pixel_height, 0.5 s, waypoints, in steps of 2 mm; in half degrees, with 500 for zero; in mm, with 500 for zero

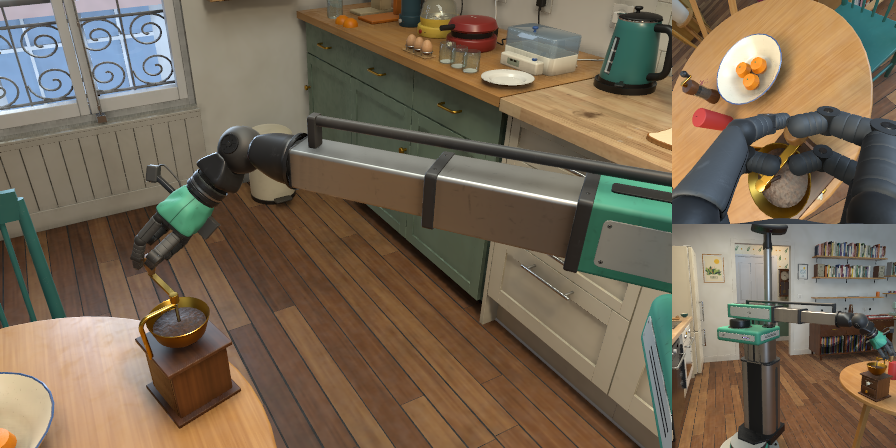R -324 521 755, -70 68 -22, 7 37 93, 0, tips 1 0 147, 18 11 108, -18 11 108, -18 -11 108. Camera 1500, -1 52 86, 100 2 0

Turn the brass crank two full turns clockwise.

R137251500496499512500t499504499i500500500m500500500r500500500
